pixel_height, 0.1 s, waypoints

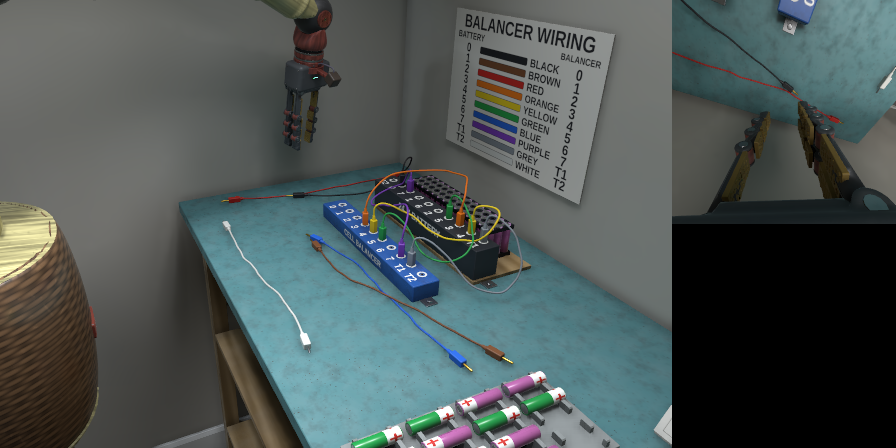R -83 420 1275, -13 98 12, -68 1 -74, 40. Base. Camera 576, 0 45 89, 100 0 0

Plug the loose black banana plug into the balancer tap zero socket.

R300138150500500499500 B500500500
